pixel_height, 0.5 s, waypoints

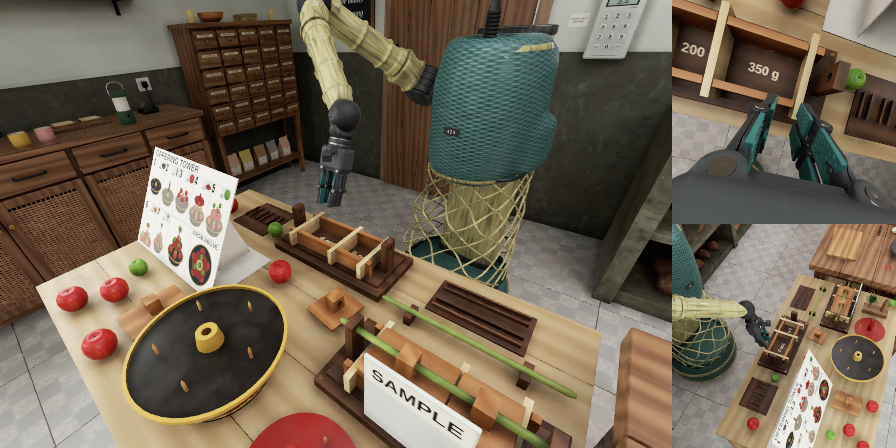R -41 420 793, -23 94 -27, -76 0 65, 28. Base. Camera 540, -3 54 84, 100 5 0

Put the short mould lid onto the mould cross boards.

R331234126498510502528 B500500499
